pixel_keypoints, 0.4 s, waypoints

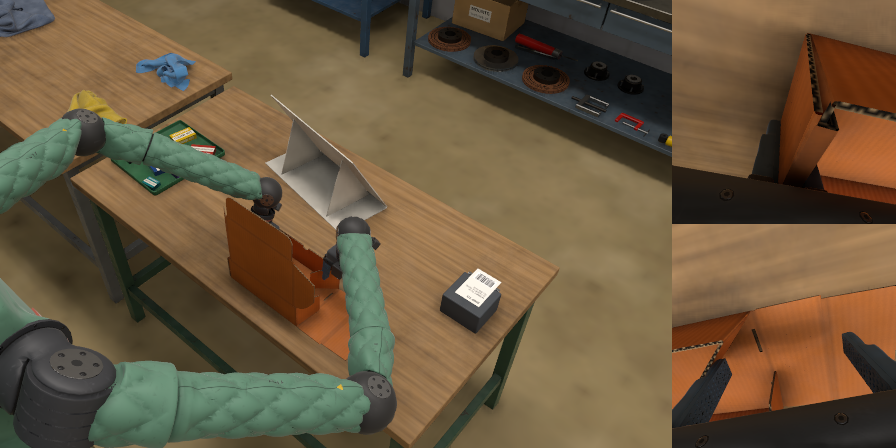R 17 173 1797, -12 71 69, 75 53 -41, 109. L -240 88 1940, -23 84 50, 75 48 -46, 9. Base. Camera 2251, 1 -70 -71

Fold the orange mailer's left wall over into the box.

R534586447516611445530631467 L426494501420548502416542499 B500500500
